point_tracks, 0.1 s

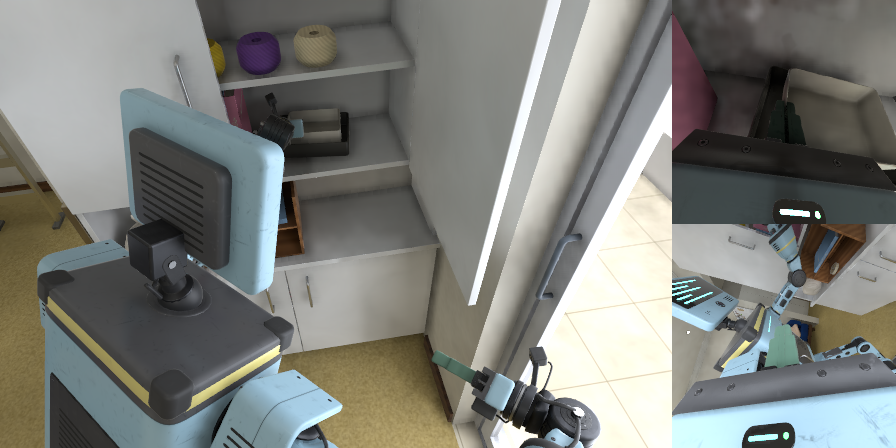R 180 233 747, -79 -35 50, 38 37 85, 0. L -145 -289 1290, 1 -28 96, 100 -6 -3, 2. Camera 1108, -6 -71 -70
0: (508.3, 396.7, 0.687)
1: (438.5, 357.5, 0.739)
2: (440.5, 358.6, 0.756)
10: (281.0, 128.9, 1.175)
11: (290.1, 125.9, 1.290)
12: (282.8, 126.4, 1.291)

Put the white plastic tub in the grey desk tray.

0: (508.3, 396.8, 0.687)
1: (438.5, 357.5, 0.739)
2: (440.5, 358.7, 0.756)
10: (282.0, 134.9, 1.188)
11: (290.7, 131.4, 1.303)
12: (284.0, 131.8, 1.304)
